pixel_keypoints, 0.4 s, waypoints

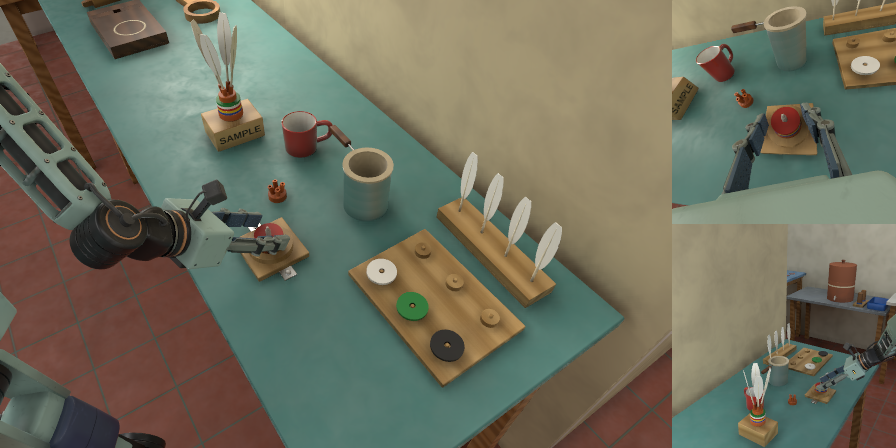R -121 12 828, 54 -1 84, 72 53 -46, 60. Base. Camera 693, 0 -66 -75

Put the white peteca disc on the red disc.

R376503484414482487447523483 B500500500
